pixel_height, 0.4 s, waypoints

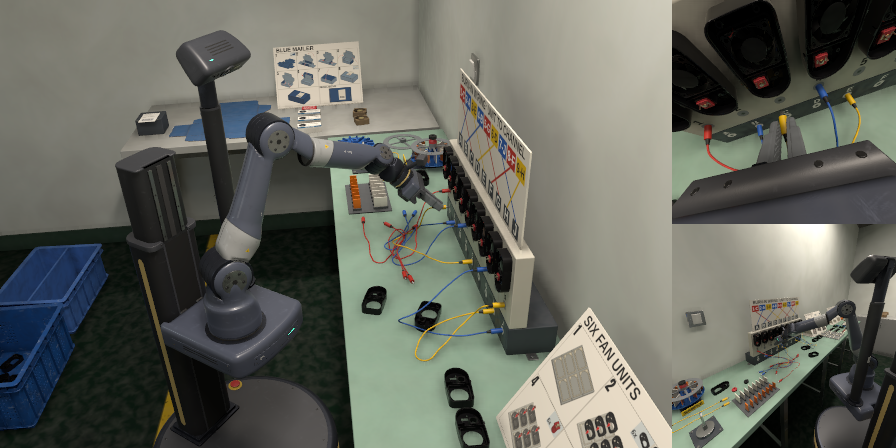R 237 814 1512, 74 67 -3, -3 0 -100, 11. Base. Camera 956, -3 49 87, 100 6 0

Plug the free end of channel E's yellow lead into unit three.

R444209124501491501489 B500500500
